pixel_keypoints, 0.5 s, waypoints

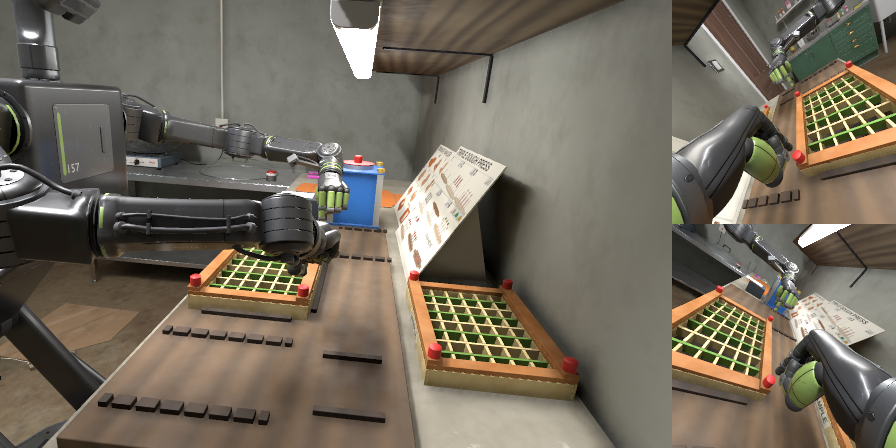R -54 80 704, -4 75 66, 27 -63 73, 0, tips 21 44 80, 18 47 124, 6 44 74, -10 41 66, -22 39 60. L -32 -2 986, -9 99 -13, -14 12 98, 0, tips 21 -44 81, 18 -47 124, 6 -44 75, -10 -40 66, -22 -38 60. Base. Camera 1232, 7 -96 -28

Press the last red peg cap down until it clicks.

R424438463427543440432534444t501501500i500500500m500499501r500500500l500500500 L466390502463464522464463523t500500500i500500500m500500500r500500500l500500500
